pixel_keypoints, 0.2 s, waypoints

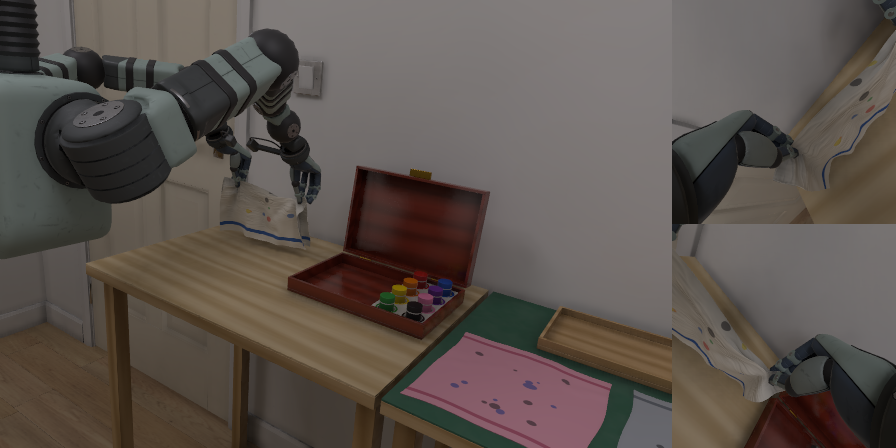R -79 -59 1239, -7 95 29, 53 -21 82, 0, tips 12 33 104, 18 42 106, 3 40 105, -11 39 102. L -244 -103 1338, -8 95 29, -59 19 -78, 0, tips 14 -37 104, 19 -44 106, 3 -39 106, -10 -38 102. Base. Camera 470, 8 -95 -30

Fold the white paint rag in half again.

R472377511467455511472453511t508540472i497473484m502487491r500501500 L410360512406431513411429513t506460471i496528483m502514491r500500500
